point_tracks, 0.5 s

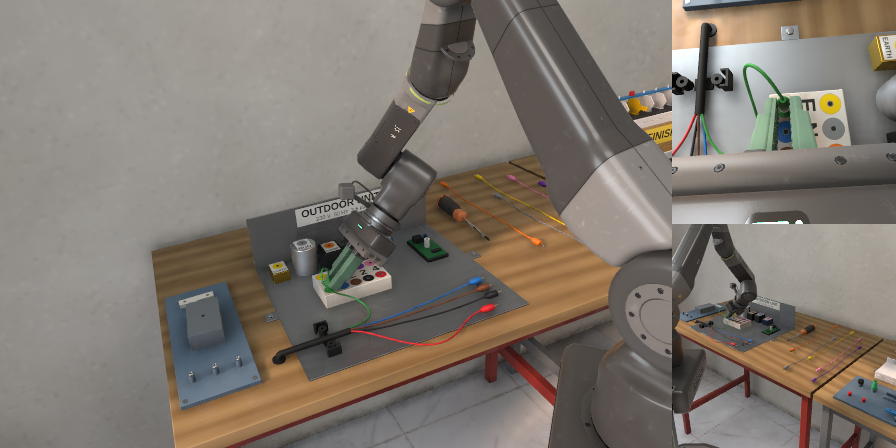R -3 101 911, -59 80 13, -36 -40 84, 11. Base. Camera 1333, -10 -88 -46
0: (373.6, 225.7, 0.895)
1: (336.6, 283.7, 0.898)
2: (330.4, 275.1, 0.924)
base: (0.000, 0.000, 0.000)

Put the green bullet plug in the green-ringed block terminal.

0: (373.0, 225.4, 0.895)
1: (338.5, 286.0, 0.892)
2: (329.2, 273.4, 0.930)
